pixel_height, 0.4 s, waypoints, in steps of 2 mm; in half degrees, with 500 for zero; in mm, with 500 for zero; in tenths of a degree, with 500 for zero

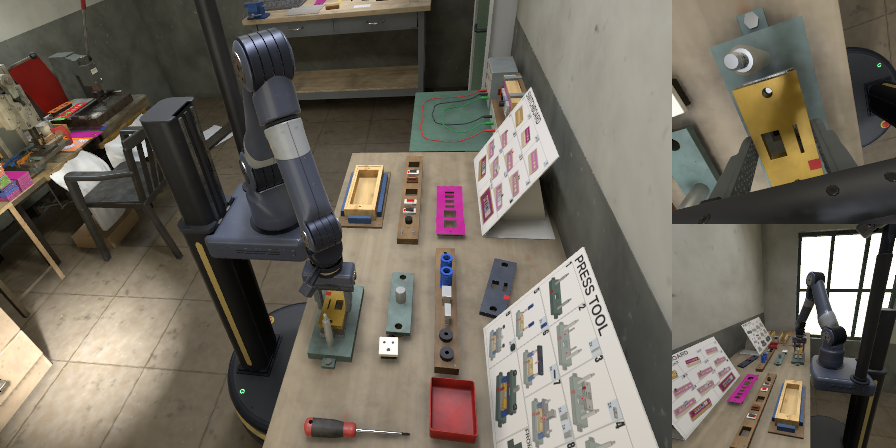R -94 768 660, 0 100 0, -98 0 19, 56. Base. Camera 1680, -7 62 78, 99 12 0

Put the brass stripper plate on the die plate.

R334306451500500500490 B500500500
